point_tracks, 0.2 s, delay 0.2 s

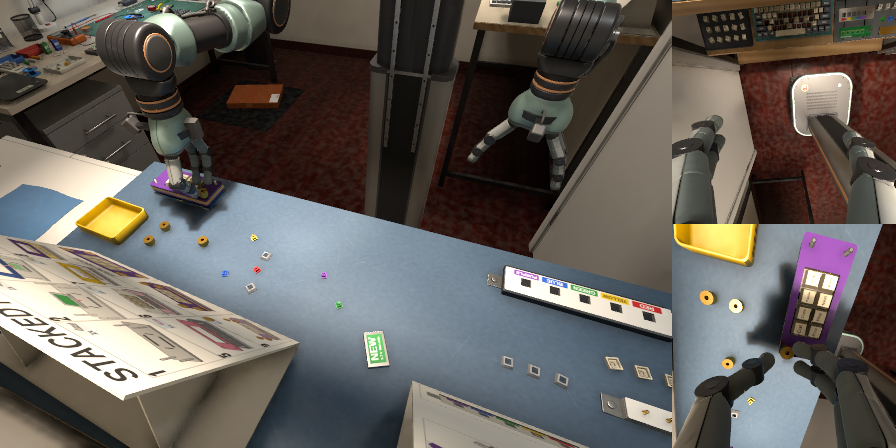R -257 -75 622, 3 67 74, 12 -74 66, 19, tips 0 -19 145, 12 18 147, -12 18 147. L 335 -108 631, 3 66 75, -87 -35 34, 126, tips 0 75 145, 12 -74 147, -12 -74 147. Base. Camera 471, -3 -67 -75
0: (170.5, 125.0, 0.533)
1: (191.8, 189.5, 0.609)
2: (200.2, 175.4, 0.636)
3: (0.000, -0.019, 0.145)
4: (0.012, 0.018, 0.147)
5: (-0.012, 0.018, 0.147)
10: (541.1, 106.9, 0.540)
11: (474.0, 154.6, 0.656)
12: (556.1, 177.6, 0.605)
13: (0.000, 0.075, 0.145)
14: (0.012, -0.074, 0.147)
15: (-0.012, -0.074, 0.147)
base: (0.000, 0.000, 0.000)

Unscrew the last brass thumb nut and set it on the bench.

0: (171.2, 127.4, 0.535)
1: (192.3, 191.4, 0.612)
2: (200.8, 177.2, 0.638)
3: (0.000, -0.018, 0.145)
4: (0.012, 0.017, 0.147)
10: (541.2, 107.1, 0.540)
11: (474.1, 154.8, 0.655)
12: (556.3, 177.7, 0.605)
